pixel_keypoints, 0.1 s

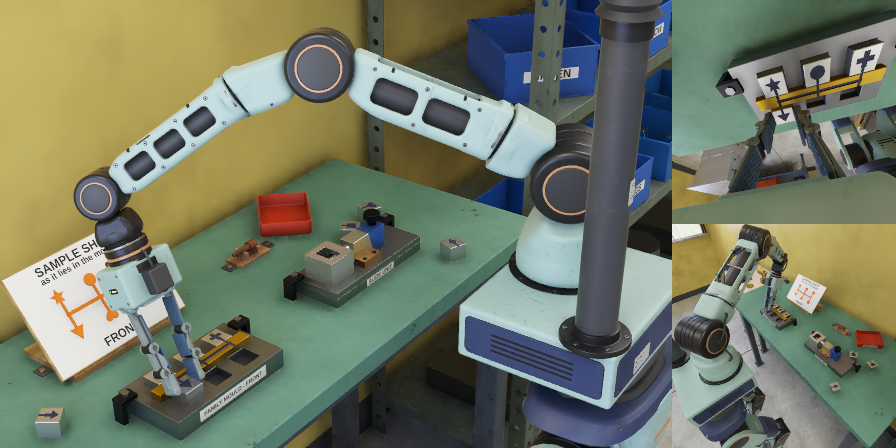R -222 214 1550, 35 91 20, 62 -39 68, 33. Base. Camera 987, -3 -88 -47

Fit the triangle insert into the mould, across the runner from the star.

R313612502335735504356715499
